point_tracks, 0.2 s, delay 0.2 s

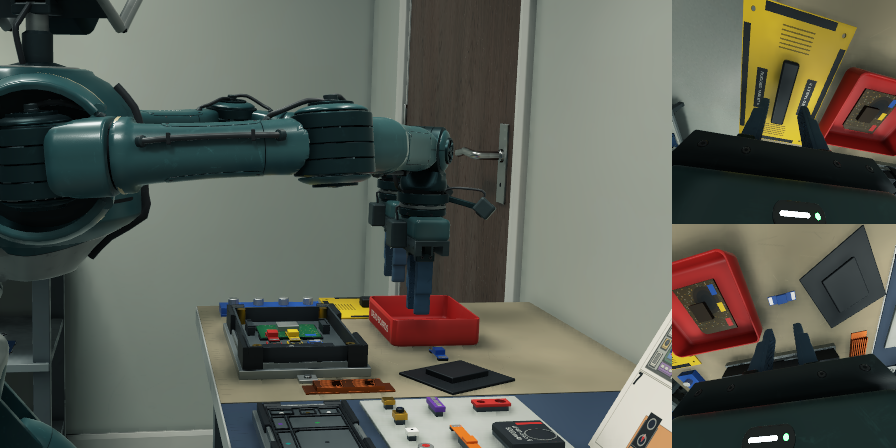R 111 107 1366, -3 99 13, 19 14 -97, 27. L 96 78 1654, -4 99 14, 20 15 -97, 41. Base. Camera 371, 3 -99 -14
0: (421.0, 214.1, 1.350)
1: (412.4, 298.0, 1.389)
2: (421.6, 305.3, 1.344)
10: (397.0, 198.3, 1.637)
11: (398.1, 274.2, 1.624)
12: (388.8, 267.1, 1.683)
base: (0.000, 0.000, 0.000)

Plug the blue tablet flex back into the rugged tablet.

0: (443.2, 230.9, 1.355)
1: (434.5, 314.1, 1.393)
2: (444.7, 322.0, 1.348)
10: (397.0, 198.3, 1.637)
11: (398.1, 274.2, 1.624)
12: (388.8, 267.2, 1.683)
